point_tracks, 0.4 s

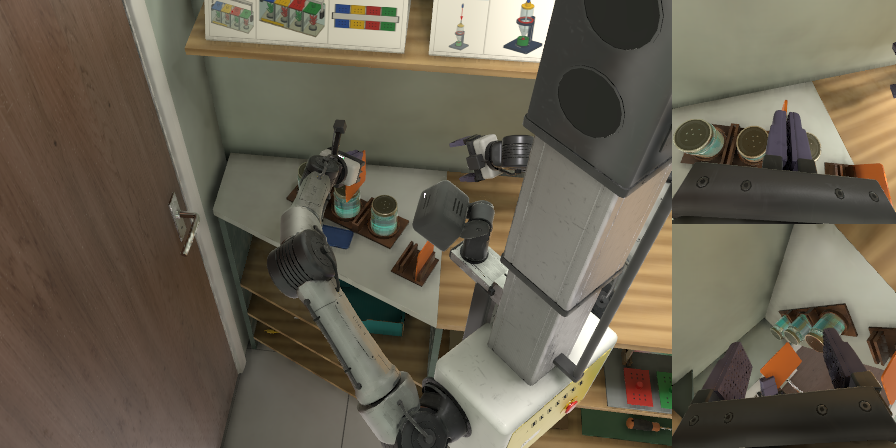R 311 -157 1770, -58 2 82, 31 93 20, 78. L 47 -157 1743, 49 -30 82, 84 41 -35, 2. Base. Camera 1540, -3 -61 -79
0: (499.3, 154.2, 1.672)
1: (456.5, 140.0, 1.761)
2: (467.5, 177.9, 1.780)
10: (329.9, 169.9, 1.645)
11: (358.4, 159.9, 1.739)
12: (350.7, 156.4, 1.747)
base: (0.000, 0.000, 0.000)

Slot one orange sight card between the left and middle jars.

0: (499.3, 154.1, 1.672)
1: (456.4, 140.0, 1.760)
2: (467.5, 177.8, 1.780)
10: (303.0, 153.6, 1.698)
11: (331.4, 144.4, 1.793)
12: (324.6, 141.4, 1.800)
